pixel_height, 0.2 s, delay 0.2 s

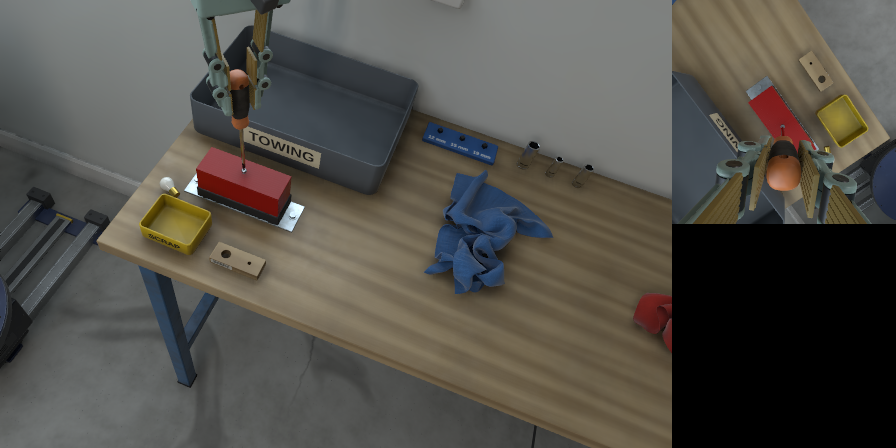R -76 563 621, 0 100 0, -90 0 -44, 31. Camera 825, 10 81 57, 99 -12 0

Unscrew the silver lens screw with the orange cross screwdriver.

R239091262500575500491
